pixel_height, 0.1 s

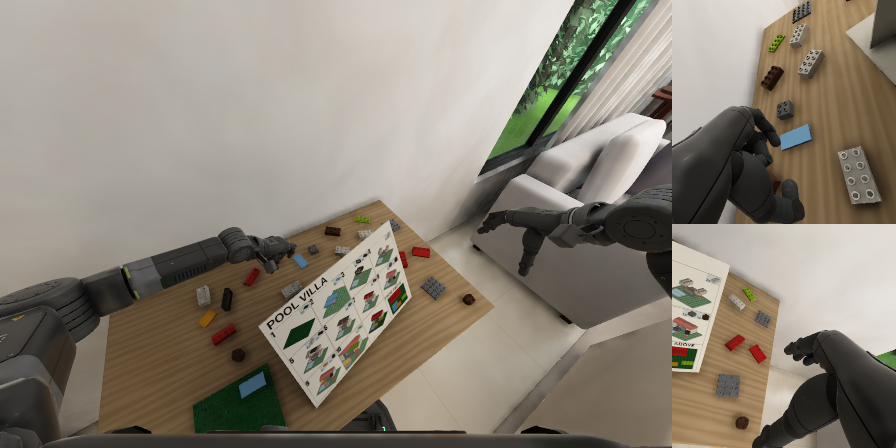R 367 399 296, 0 100 0, -26 0 96, 96, tips 15 -12 123, 21 106 124, 4 106 125, -13 107 122, -28 104 102. L -177 642 415, 0 100 0, -61 -1 -79, 26, tips 16 -18 106, 16 -76 108, 6 -44 74, -10 -40 66, -22 -39 60. Base. Head 0 47. Camera 725, 0 73 68, 100 0 0

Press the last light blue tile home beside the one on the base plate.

R501248326500500500500t500500500i500500500r500500500l500500500 L292255070500517499499t500500500i500500500m500500500r500500499l500500499 B500500500
